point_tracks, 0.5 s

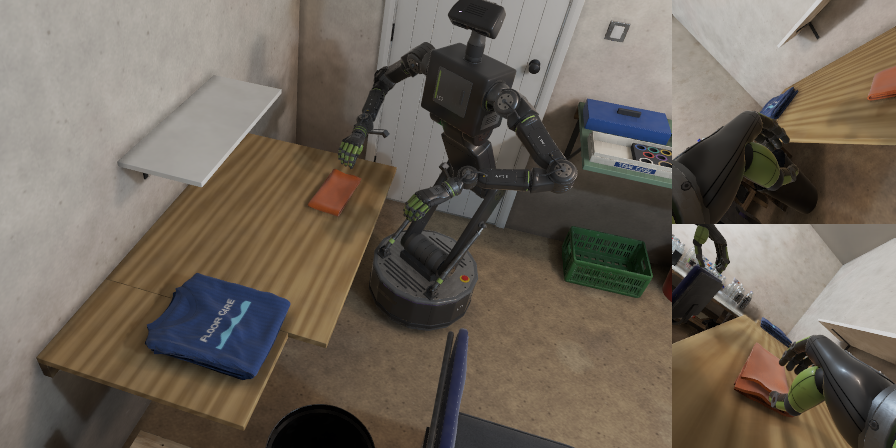R 58 -238 2225, -29 96 2, -21 -5 -98, 42, tips 15 18 124, 21 75 125, 4 75 125, -12 76 121, -27 78 109. L 262 -30 1894, -47 77 43, 79 15 59, 36, tips 15 -21 124, 21 -72 125, 4 -72 125, -12 -73 122, -28 -75 109. Base. Camera 1327, 7 -76 -65
0: (358.0, 134.9, 2.223)
1: (350.9, 164.8, 2.255)
2: (348.0, 162.5, 2.195)
3: (0.015, 0.018, 0.124)
4: (0.021, 0.075, 0.125)
5: (0.004, 0.075, 0.125)
6: (-0.012, 0.076, 0.121)
7: (-0.027, 0.078, 0.109)
10: (430.7, 186.1, 1.842)
11: (417.5, 215.5, 1.910)
12: (405.9, 213.0, 1.877)
13: (0.015, -0.021, 0.124)
14: (0.021, -0.072, 0.125)
15: (0.004, -0.072, 0.125)
16: (-0.012, -0.073, 0.122)
17: (-0.028, -0.075, 0.109)
base: (0.000, 0.000, 0.000)

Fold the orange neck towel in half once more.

0: (358.2, 134.9, 2.215)
1: (351.2, 164.9, 2.250)
2: (348.2, 162.9, 2.189)
4: (0.021, 0.076, 0.125)
5: (0.004, 0.076, 0.125)
10: (430.7, 186.2, 1.842)
11: (417.5, 215.5, 1.910)
12: (405.9, 213.0, 1.877)
13: (0.015, -0.022, 0.124)
17: (-0.027, -0.075, 0.109)
